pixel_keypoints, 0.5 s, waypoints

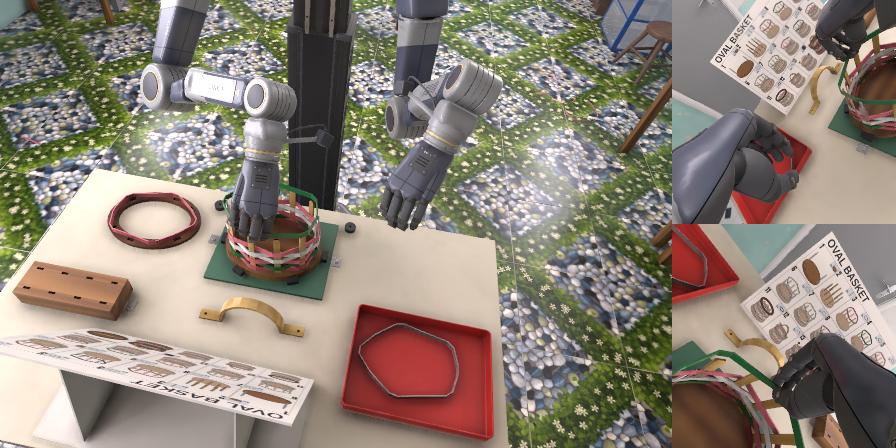R -139 16 832, -23 68 69, 4 72 -69, 0, tips 15 41 123, 21 52 125, 4 53 125, -12 47 122, -28 50 109. L 109 -23 800, -8 63 77, 64 -56 52, 18, tips 15 -31 124, 21 -63 125, 4 -63 125, -13 -64 122, -28 -65 110. Base. Camera 813, 7 -63 -77

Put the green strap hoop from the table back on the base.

R432443506t501513495i499490496m501496498r500501500l500500500 L574404500565471498555487502t500500500r500500500l500500500 B500500500
